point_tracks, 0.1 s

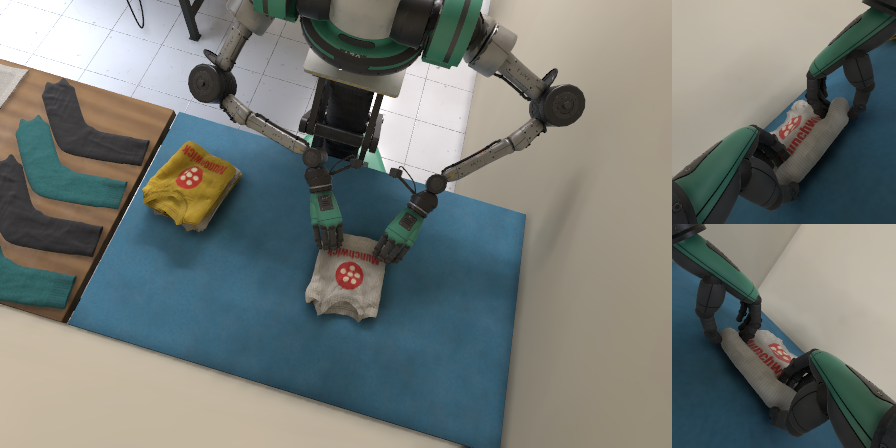R -7 39 1063, 3 71 71, 24 68 -69, 32, tips 15 22 124, 21 69 125, 4 69 125, -12 69 121, -27 76 110. L 123 69 1064, -33 63 70, 50 -51 70, 30, tips 15 -23 125, 21 -69 125, 4 -67 126, -12 -69 121, -28 -67 109. Base. Camera 1031, 9 -35 -93
0: (331.0, 204.2, 0.979)
1: (330.2, 230.7, 1.081)
2: (334.8, 244.3, 1.045)
3: (0.015, 0.022, 0.124)
4: (0.021, 0.069, 0.125)
5: (0.004, 0.069, 0.125)
6: (-0.012, 0.069, 0.121)
7: (-0.027, 0.076, 0.110)
10: (400.7, 220.0, 0.980)
11: (384.5, 243.4, 1.082)
12: (376.7, 253.8, 1.047)
13: (0.015, -0.023, 0.125)
14: (0.021, -0.069, 0.125)
15: (0.004, -0.067, 0.126)
16: (-0.012, -0.069, 0.121)
17: (-0.028, -0.067, 0.109)
base: (0.000, 0.000, 0.000)

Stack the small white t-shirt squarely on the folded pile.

0: (330.4, 204.3, 0.981)
1: (330.6, 232.6, 1.079)
2: (334.5, 244.0, 1.048)
3: (0.015, 0.025, 0.124)
4: (0.021, 0.063, 0.125)
5: (0.004, 0.064, 0.125)
6: (-0.012, 0.064, 0.121)
7: (-0.027, 0.073, 0.110)
10: (400.7, 220.0, 0.983)
11: (383.2, 245.2, 1.079)
12: (377.1, 253.3, 1.050)
13: (0.015, -0.028, 0.125)
14: (0.021, -0.064, 0.125)
15: (0.004, -0.061, 0.126)
16: (-0.012, -0.064, 0.121)
17: (-0.028, -0.062, 0.109)
